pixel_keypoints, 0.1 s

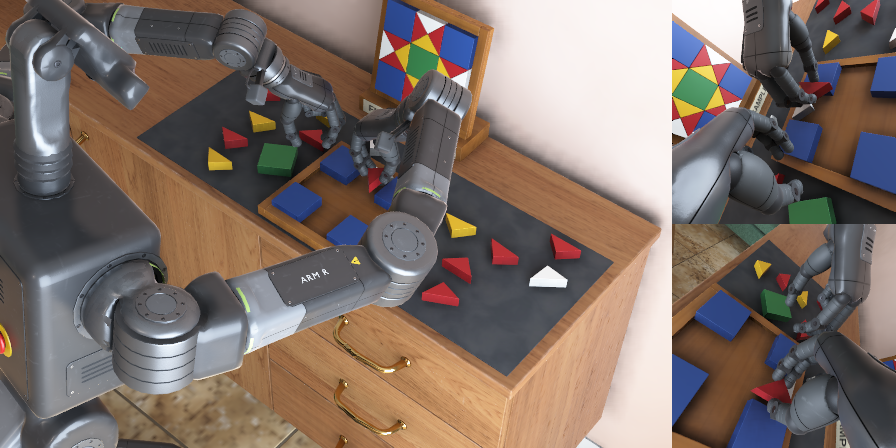R 64 -85 1795, 1 70 72, -74 -48 47, 19, tips 15 30 124, 24 64 125, 6 63 125, -10 42 57, -22 41 52. L -40 -139 1830, 0 70 72, -99 7 -7, 32, tips 15 -24 124, 24 -70 125, 7 -70 125, -10 -41 66, -21 -39 59. Camera 1292, 0 -69 -72

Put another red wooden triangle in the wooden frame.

R538336502542427504531417500t501506498i499498499m500498499r500500500l500500500 L460250523446334524479339519t500501500i500500500m500499500r500500500l500500500
